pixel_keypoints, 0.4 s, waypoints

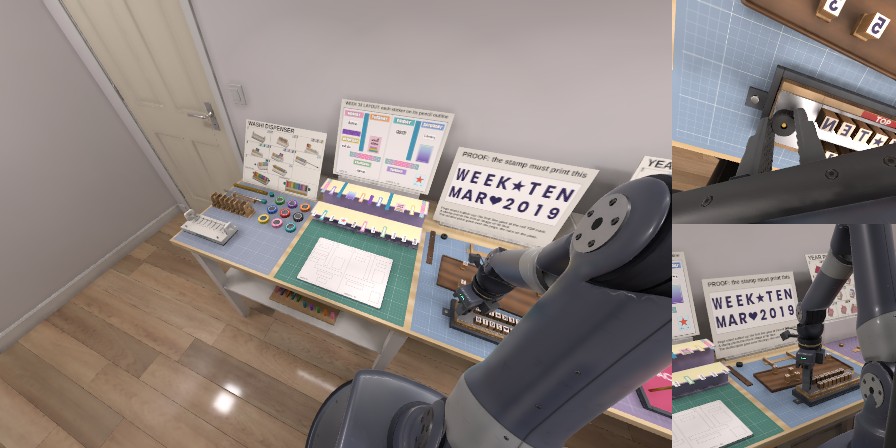R 373 248 651, 0 69 72, 97 -18 17, 23. Base. Camera 686, 0 -69 -72

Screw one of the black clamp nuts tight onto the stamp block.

R646596500623626505630625495 B500500500
